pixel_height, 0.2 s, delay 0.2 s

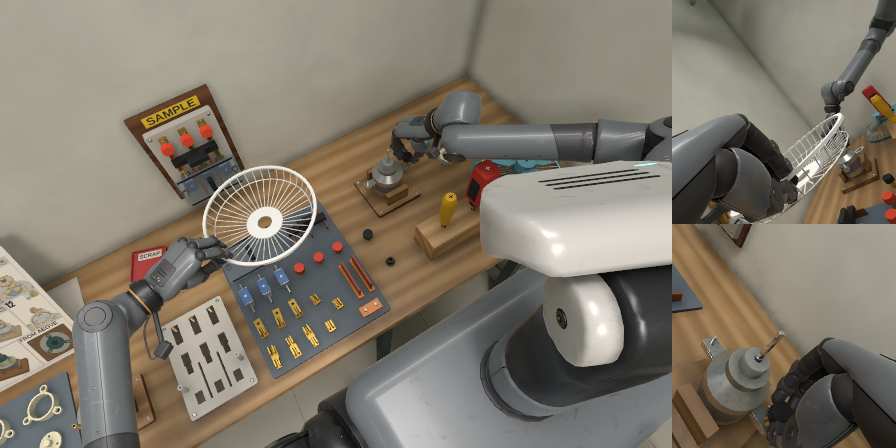R 104 824 658, 0 100 0, -77 0 63, 16, tips 15 29 123, 25 61 125, 6 61 124, -13 42 57. L -277 698 338, 43 73 53, -47 69 -56, 0, tips 17 -42 123, 24 -54 124, 6 -51 124, -14 -43 57. Base. Camera 928, -8 87 50, 100 9 0

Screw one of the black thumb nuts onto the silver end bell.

R412154103500500500487t500500500i500500500m500500500r500499500 L222256230500500500501t509454468i497532478m501527480r500500500 B500500501
